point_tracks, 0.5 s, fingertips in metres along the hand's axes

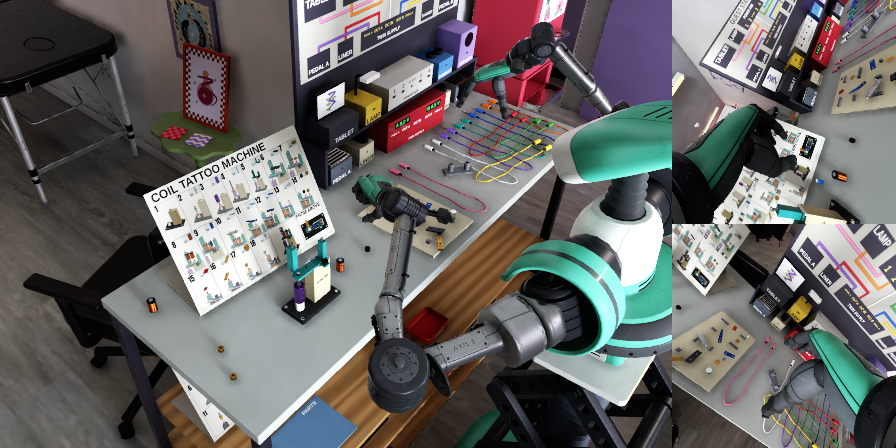R 364 -287 1500, 0 77 64, -85 -34 41, 96, tips 15 -12 123, 21 106 124, 4 106 125, -13 107 122, -28 104 102. L 68 -33 1346, -40 44 81, 0 88 -47, 16, tips 15 -25 125, 15 -68 125, 7 -43 74, -10 -41 66, -22 -39 59. Base. Camera 1950, 0 -76 -65
0: (489.4, 62.3, 1.423)
1: (504.0, 113.8, 1.476)
2: (459.8, 101.5, 1.524)
3 thumb: (0.015, -0.012, 0.123)
4 index: (0.021, 0.106, 0.124)
5 middle: (0.004, 0.106, 0.125)
6 ring: (-0.013, 0.107, 0.122)
7 little: (-0.028, 0.104, 0.102)
10: (391.0, 181.5, 1.249)
11: (365.8, 215.1, 1.338)
12: (365.4, 200.9, 1.355)
13 thumb: (0.015, -0.025, 0.125)
14 index: (0.015, -0.068, 0.125)
15 middle: (0.007, -0.043, 0.074)
16 ring: (-0.010, -0.041, 0.066)
17 little: (-0.022, -0.039, 0.059)
base: (0.000, 0.000, 0.000)

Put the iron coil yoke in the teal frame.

0: (489.4, 62.4, 1.423)
1: (503.9, 113.9, 1.477)
2: (459.8, 101.6, 1.524)
10: (419.7, 171.8, 1.297)
11: (395.3, 206.6, 1.384)
12: (399.2, 195.0, 1.405)
14 index: (0.014, -0.068, 0.125)
15 middle: (0.007, -0.044, 0.073)
17 little: (-0.021, -0.039, 0.058)
